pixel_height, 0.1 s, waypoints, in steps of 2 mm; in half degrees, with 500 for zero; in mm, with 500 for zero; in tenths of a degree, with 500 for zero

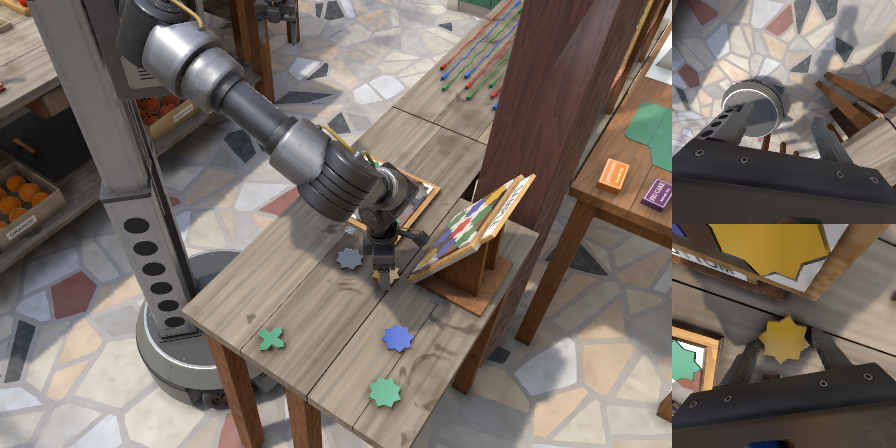R 113 1061 794, 10 100 -1, -5 0 -100, 73. L -168 895 1511, 0 100 -1, 99 0 -11, 80. Base. Camera 1879, 0 75 66, 100 0 0

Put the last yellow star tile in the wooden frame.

R384270409500500500495 L278039492501501499500 B500500500
